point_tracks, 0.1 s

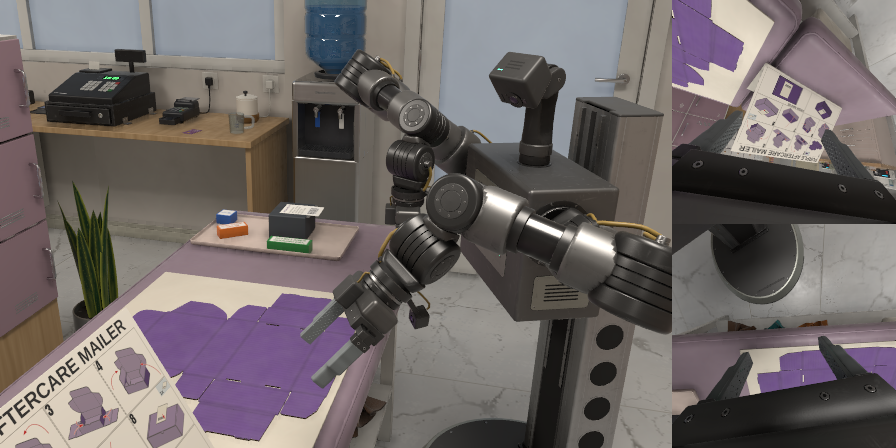R 143 70 1387, -1 93 36, -9 36 -93, 92. L -27 180 926, -70 70 11, 17 31 -93, 110. Base. Camera 736, 1 -93 -36
0: (407.2, 201.9, 1.344)
1: (404.2, 246.3, 1.439)
2: (404.5, 268.2, 1.334)
10: (377.2, 293.1, 0.913)
11: (322.6, 378.1, 0.865)
12: (309.0, 331.5, 0.987)
base: (0.000, 0.000, 0.000)

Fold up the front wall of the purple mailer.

0: (406.9, 201.9, 1.344)
1: (414.2, 248.8, 1.427)
2: (393.6, 265.2, 1.347)
10: (362.4, 289.2, 0.929)
11: (307.4, 373.3, 0.890)
12: (308.8, 331.1, 1.015)
